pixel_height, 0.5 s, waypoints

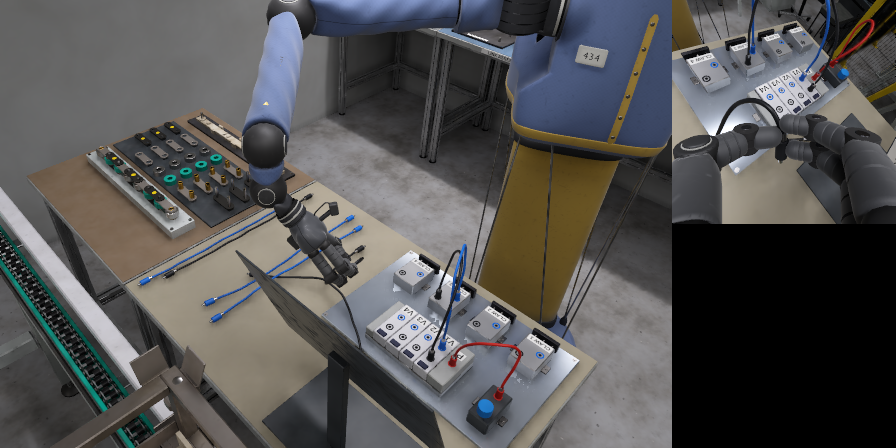R 44 876 865, 65 74 -17, 3 -25 -97, 0, tips 0 -14 159, 15 5 160, -15 12 160. Base. Camera 1087, 1 65 76, 100 -2 0

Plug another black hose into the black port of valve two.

R395301163507527454500t500520487i500483489m500482490
